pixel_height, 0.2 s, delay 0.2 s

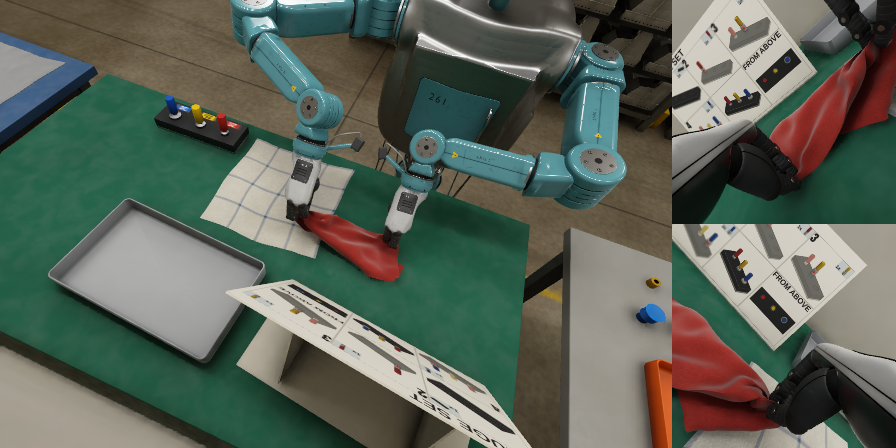R -13 625 427, 0 100 0, -37 0 -93, 1, tips 15 31 124, 21 45 124, 5 49 124. L 185 670 404, 0 100 -1, 29 0 96, 0, tips 16 -37 125, 21 -51 126, 4 -50 125. Base. Camera 686, 8 84 54, 100 -9 0

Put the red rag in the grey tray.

R302213061500500500499t501510497i499496498m500499499 L390233034500500500500t500486495i499509497m500502499 B500500500
